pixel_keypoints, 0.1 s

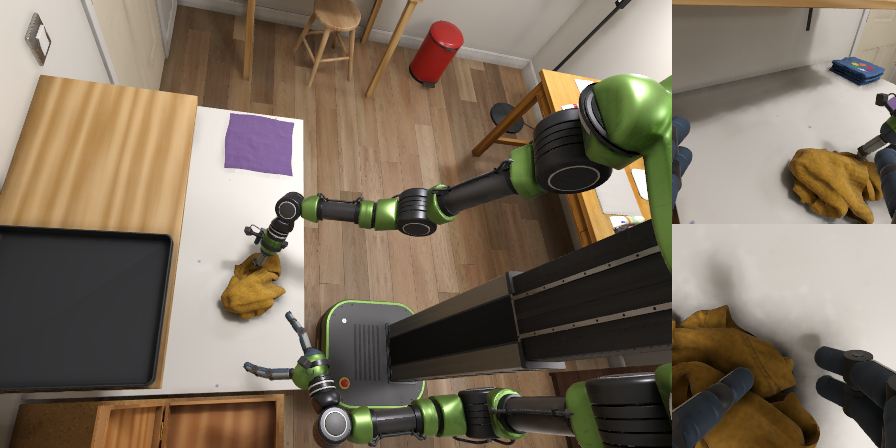R -245 86 1243, -49 32 81, 15 -89 44, 44, tips 0 -31 145, 12 30 146, -12 30 146. L -154 281 938, -83 -44 35, 56 -69 46, 126, tips 0 75 145, 12 -74 147, -12 -74 147. Base. Camera 2041, 25 -39 -89

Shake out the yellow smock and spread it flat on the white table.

R434528515417558513423527516t500499500i500501500m500501500 L475717500
